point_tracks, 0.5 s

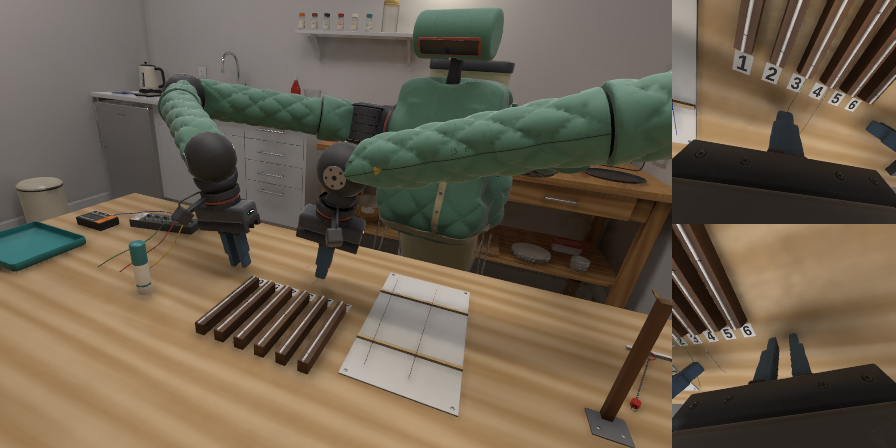R -192 71 708, 13 90 42, -92 -5 40, 16. L -27 88 673, -19 84 51, -95 -28 11, 0. Camera 382, 7 -92 -39
0: (223.1, 203.1, 0.658)
1: (246.4, 259.3, 0.700)
2: (231.7, 257.8, 0.715)
10: (332.7, 215.9, 0.612)
11: (316.0, 268.0, 0.674)
12: (326.0, 271.2, 0.672)

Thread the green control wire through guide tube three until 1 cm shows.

0: (223.1, 202.9, 0.658)
1: (246.4, 259.2, 0.701)
2: (231.7, 257.7, 0.715)
10: (329.6, 217.6, 0.605)
11: (312.6, 270.9, 0.665)
12: (322.8, 273.9, 0.664)
